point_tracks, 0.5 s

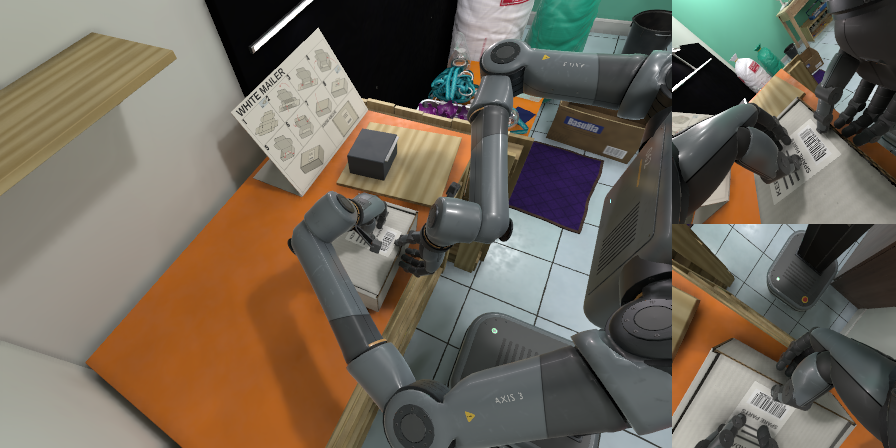R 160 57 813, -58 3 81, 60 69 41, 22, tips 17 26 123, 25 65 125, 6 65 125, -14 65 121. L 85 13 824, 11 51 85, -55 75 -38, 20, tips 26 -30 123, 25 -67 125, 6 -67 125, -14 -68 121. Camera 1641, -14 -57 -81
0: (447.6, 249.5, 0.716)
1: (399.3, 241.7, 0.804)
2: (408.7, 253.6, 0.822)
3: (0.017, 0.026, 0.123)
4: (0.025, 0.065, 0.125)
5: (0.006, 0.065, 0.125)
6: (-0.014, 0.065, 0.121)
10: (369.7, 199.6, 0.722)
11: (366.5, 234.9, 0.816)
12: (375.2, 222.0, 0.832)
13: (0.026, -0.030, 0.123)
14: (0.025, -0.067, 0.125)
15: (0.006, -0.067, 0.125)
16: (-0.014, -0.068, 0.121)

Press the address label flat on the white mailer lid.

0: (441.7, 249.5, 0.728)
1: (397.1, 244.3, 0.822)
2: (403.8, 252.4, 0.833)
3: (0.018, 0.032, 0.122)
4: (0.025, 0.061, 0.124)
5: (0.006, 0.064, 0.124)
6: (-0.013, 0.059, 0.121)
10: (379.1, 206.2, 0.716)
11: (375.3, 241.3, 0.810)
12: (384.2, 227.6, 0.826)
13: (0.025, -0.028, 0.124)
14: (0.026, -0.067, 0.125)
16: (-0.015, -0.068, 0.121)
